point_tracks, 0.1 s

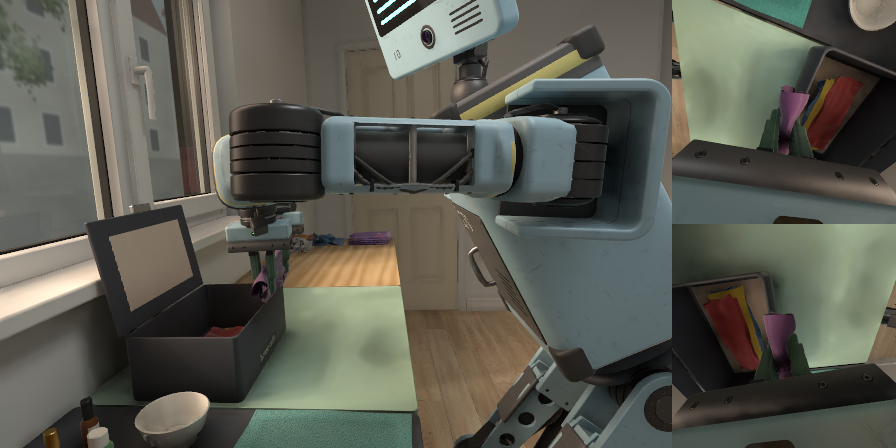R -124 96 888, 5 100 5, 100 -5 -2, 15. L -131 115 753, 7 97 22, -100 6 3, 13. Base. Camera 389, -5 -99 -14
0: (276.0, 212.2, 0.882)
1: (271.2, 266.8, 0.889)
2: (286.9, 266.0, 0.888)
10: (257.7, 222.0, 0.727)
11: (256.0, 285.0, 0.753)
12: (273.6, 284.0, 0.752)
base: (0.000, 0.000, 0.000)

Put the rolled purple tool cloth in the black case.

0: (264.4, 212.6, 0.882)
1: (260.4, 267.1, 0.890)
2: (274.7, 266.5, 0.888)
10: (243.1, 222.0, 0.729)
11: (242.0, 284.7, 0.756)
12: (258.5, 284.0, 0.754)
